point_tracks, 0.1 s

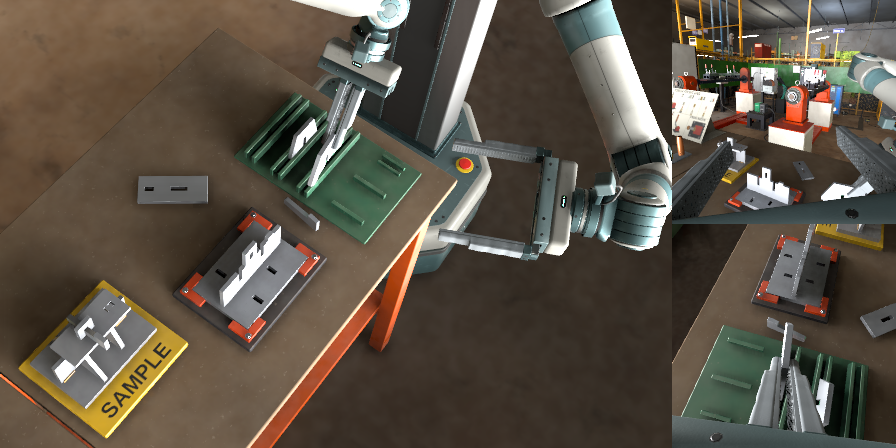R -5 -149 1627, -32 82 48, -88 -44 16, 8. L 169 -49 1331, -98 -17 9, 19 -93 31, 128. Camera 1477, 8 -48 -88
0: (354.5, 77.1, 1.569)
1: (338.9, 141.5, 1.625)
2: (324.9, 134.8, 1.630)
10: (537.0, 202.8, 1.321)
11: (460.6, 142.1, 1.354)
12: (445.4, 237.4, 1.308)

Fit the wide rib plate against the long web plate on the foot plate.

0: (334.2, 93.9, 1.520)
1: (324.5, 161.0, 1.574)
2: (313.2, 157.8, 1.576)
10: (536.5, 203.2, 1.321)
11: (460.1, 142.5, 1.354)
12: (444.9, 237.8, 1.308)
